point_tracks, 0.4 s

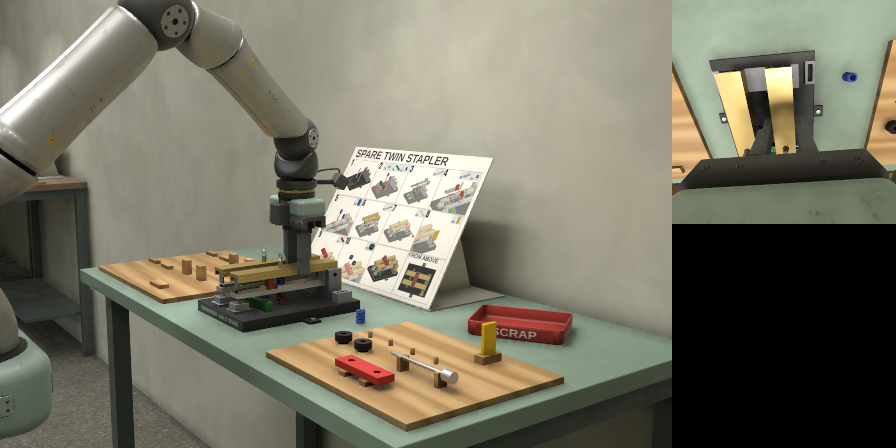R -67 73 1385, 0 99 16, 57 13 -81, 29. Base. Camera 373, 0 -99 -16
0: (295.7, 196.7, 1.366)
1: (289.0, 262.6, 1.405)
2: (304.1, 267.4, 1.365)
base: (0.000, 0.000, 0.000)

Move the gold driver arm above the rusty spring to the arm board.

0: (295.7, 190.3, 1.365)
1: (290.5, 256.9, 1.400)
2: (302.4, 260.5, 1.369)
